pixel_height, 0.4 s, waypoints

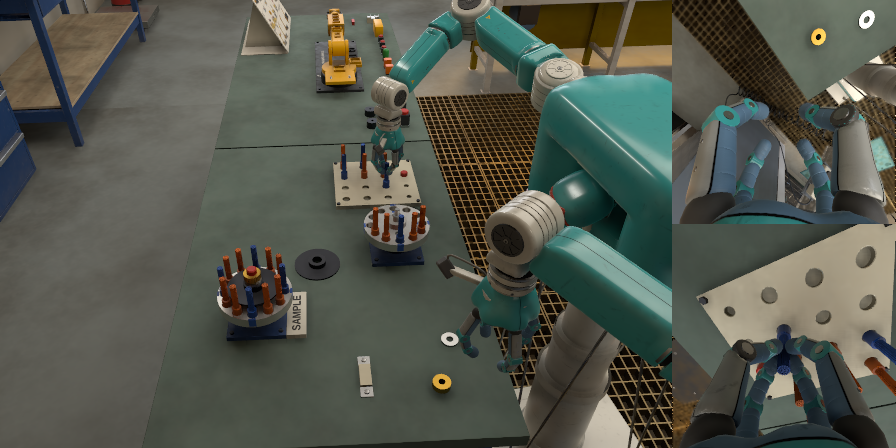R 117 822 1273, 0 100 0, -45 0 89, 9, tips 0 -11 123, 11 0 123, 0 11 124, -12 0 123. L 208 631 519, -1 100 0, -19 0 98, 45, tips 0 29 123, 29 0 123, 0 -29 123, -29 0 123. Base. Camera 890, -1 62 78, 100 2 0

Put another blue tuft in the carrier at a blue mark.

R387162093500500500491t500511494i484500491m500484491r515500492 L493345259500500500501t500501500i500500501m500500501r500500501
